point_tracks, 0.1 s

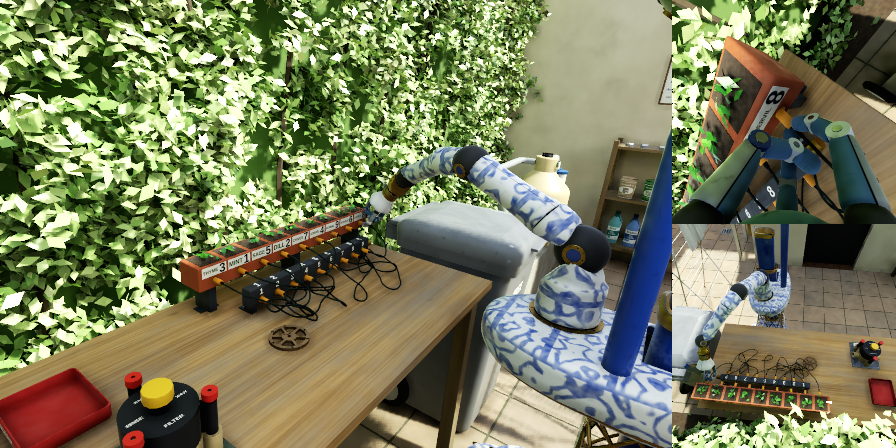R 105 -14 1574, -54 58 61, 58 78 -23, 25, tips 0 29 102, 8 14 144, -9 14 144. Base. Camera 602, 4 -95 -32
0: (382.5, 199.6, 1.501)
1: (359.5, 214.5, 1.579)
2: (366.7, 224.0, 1.569)
3: (0.000, 0.029, 0.102)
4: (0.008, 0.014, 0.144)
5: (-0.009, 0.014, 0.144)
base: (0.000, 0.000, 0.000)

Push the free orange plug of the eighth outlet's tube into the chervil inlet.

0: (378.7, 198.8, 1.508)
1: (356.6, 214.4, 1.586)
2: (361.9, 221.6, 1.578)
4: (-0.007, -0.001, 0.134)
5: (0.006, 0.000, 0.135)
